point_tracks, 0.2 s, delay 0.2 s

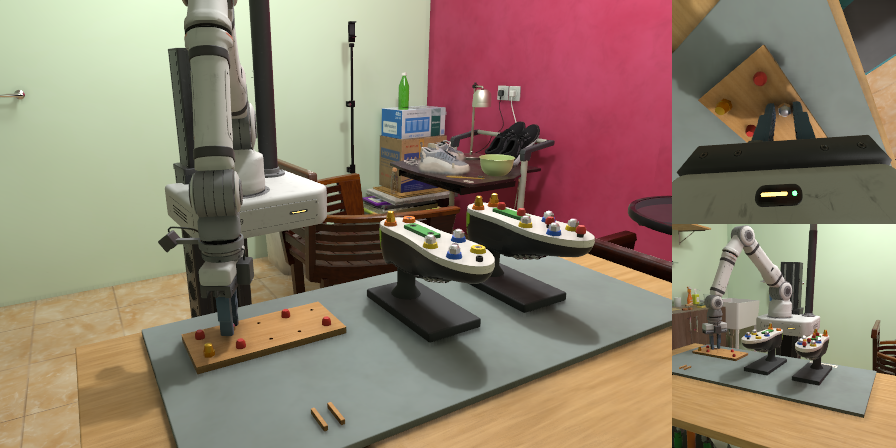R -177 165 850, 2 95 31, 5 -31 95, 23. Base. Camera 445, -2 -95 -30
0: (221.7, 255.2, 0.813)
1: (225.2, 328.9, 0.830)
2: (231.4, 316.1, 0.870)
base: (0.000, 0.000, 0.000)

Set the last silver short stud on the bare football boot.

0: (222.5, 255.4, 0.813)
1: (227.0, 325.6, 0.841)
2: (229.9, 319.6, 0.860)
